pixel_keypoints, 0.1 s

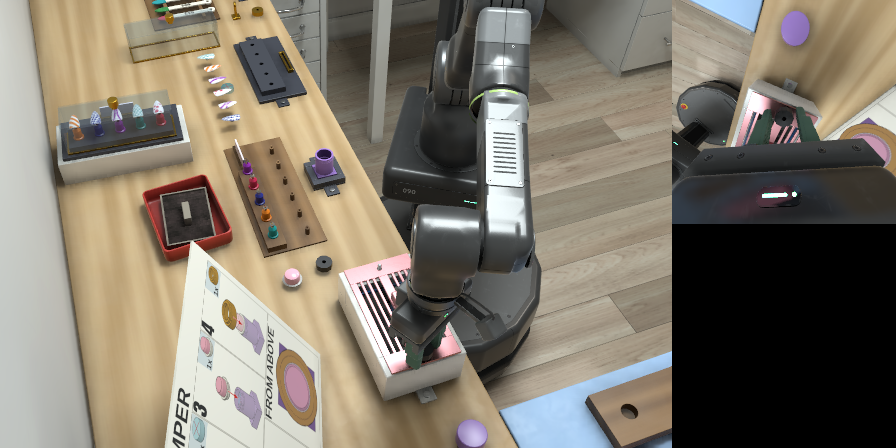R 119 169 994, -1 67 74, -66 55 -51, 34. Camera 932, 1 -67 -74

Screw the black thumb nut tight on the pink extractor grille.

R596605500590660504583709496
